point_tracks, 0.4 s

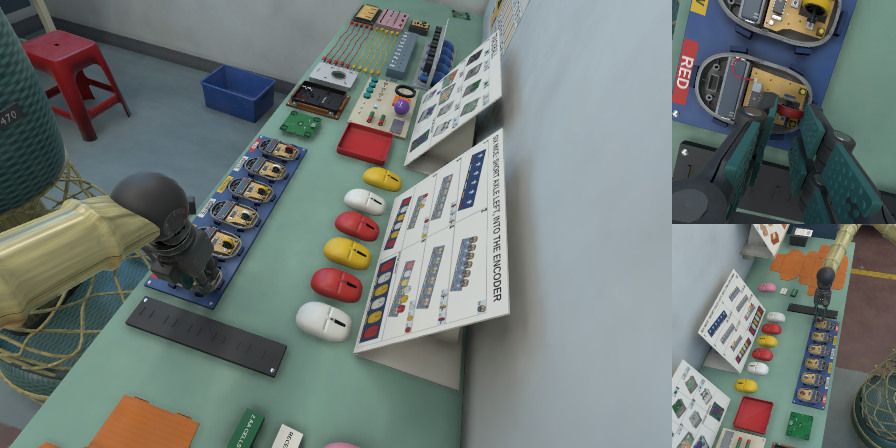R -243 93 643, -7 49 87, 95 29 -9, 22. Camera 632, 13 -65 -75
0: (177.7, 245.6, 0.539)
1: (188.0, 271.7, 0.645)
2: (209.4, 278.6, 0.641)

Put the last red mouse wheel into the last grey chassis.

0: (177.4, 249.4, 0.543)
1: (190.7, 274.7, 0.649)
2: (206.2, 279.9, 0.647)
